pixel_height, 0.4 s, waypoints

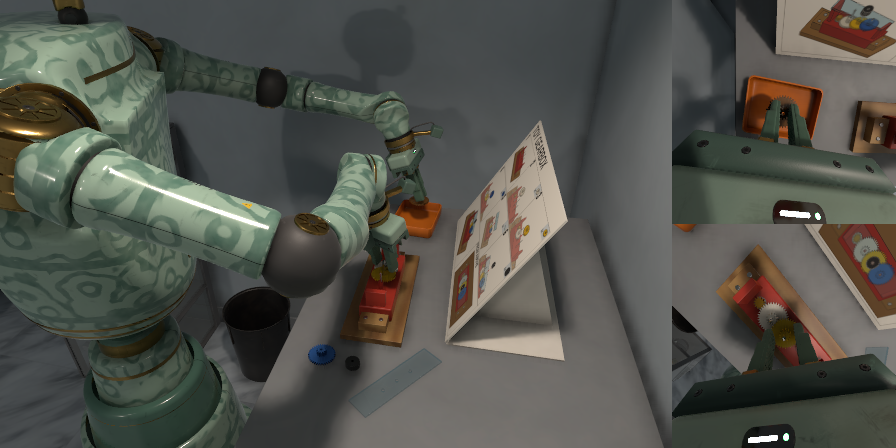R 62 540 763, 20 96 21, 73 0 -68, 28. L 170 542 1035, 34 93 -13, -40 1 -92, 12. Base. Camera 623, -3 51 86, 100 6 0

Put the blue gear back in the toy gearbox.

R379255104500500500500 L419193081500500500488 B500500500
